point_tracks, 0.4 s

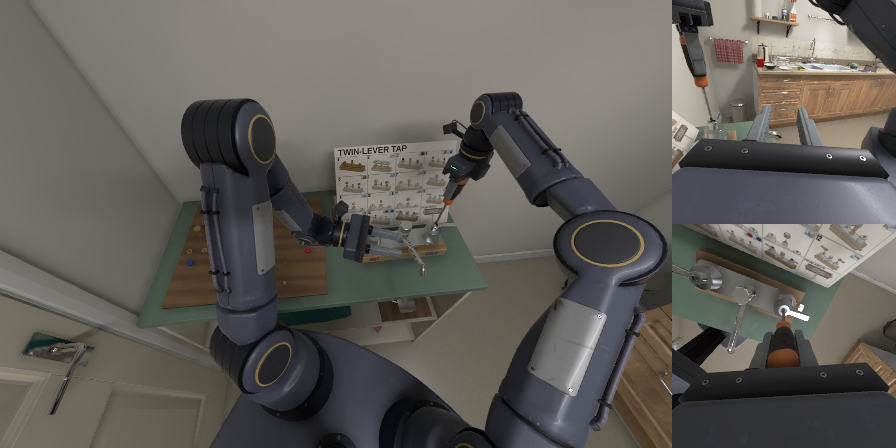R 323 -89 657, 1 62 79, 85 -42 32, 29. L 146 51 577, 98 19 -9, -21 77 -60, 36. Base. Head 25 52. Camera 1584, 0 -62 -79
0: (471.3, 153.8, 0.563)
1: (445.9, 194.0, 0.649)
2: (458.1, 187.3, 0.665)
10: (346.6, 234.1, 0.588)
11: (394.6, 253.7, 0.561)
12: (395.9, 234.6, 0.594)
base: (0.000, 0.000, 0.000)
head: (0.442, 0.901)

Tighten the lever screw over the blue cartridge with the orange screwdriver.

0: (471.2, 153.6, 0.564)
1: (452.3, 192.9, 0.652)
2: (451.4, 187.8, 0.665)
10: (346.7, 234.1, 0.588)
11: (394.7, 253.6, 0.561)
12: (395.9, 234.6, 0.594)
